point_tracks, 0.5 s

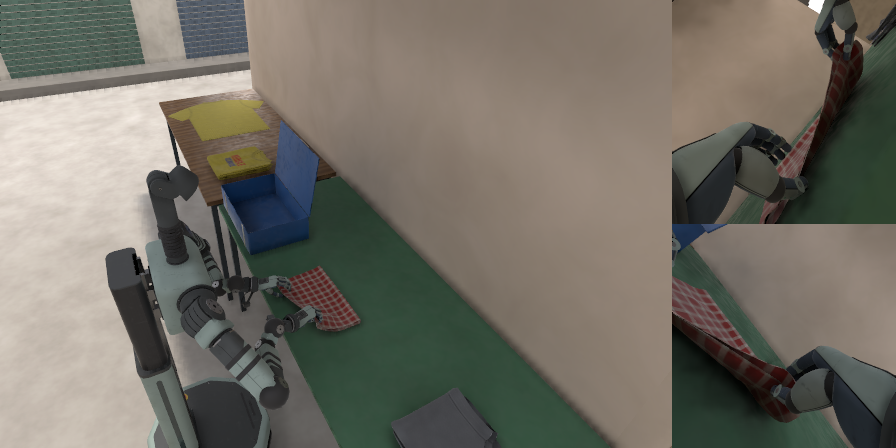R -80 356 1641, 43 45 78, 64 -76 9, 0, tips 12 37 102, 14 49 105, 3 49 105, -11 46 103. L -212 282 1803, 67 53 53, -73 61 31, 36, tips 12 -15 104, 18 -64 105, 3 -64 105, -11 -64 102. Base. Camera 1330, 2 -80 -59
0: (298.0, 308.0, 1.547)
1: (312.0, 319.7, 1.640)
2: (315.5, 315.5, 1.642)
3: (0.012, 0.037, 0.102)
4: (0.014, 0.049, 0.105)
5: (0.003, 0.049, 0.105)
6: (-0.011, 0.046, 0.103)
10: (261.8, 277.8, 1.740)
11: (279.1, 295.0, 1.811)
12: (288.4, 287.3, 1.794)
13: (0.012, -0.015, 0.104)
14: (0.018, -0.064, 0.105)
15: (0.003, -0.064, 0.105)
16: (-0.011, -0.064, 0.102)
base: (0.000, 0.000, 0.000)

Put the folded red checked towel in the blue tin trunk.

0: (298.0, 308.0, 1.547)
1: (312.0, 319.7, 1.640)
2: (315.4, 315.5, 1.642)
3: (0.017, 0.059, 0.090)
4: (0.016, 0.033, 0.098)
5: (0.004, 0.042, 0.101)
6: (-0.011, 0.044, 0.102)
10: (266.1, 275.5, 1.753)
11: (283.3, 292.6, 1.825)
12: (292.2, 285.3, 1.808)
13: (0.012, -0.016, 0.104)
14: (0.018, -0.062, 0.105)
15: (0.003, -0.062, 0.105)
16: (-0.011, -0.062, 0.102)
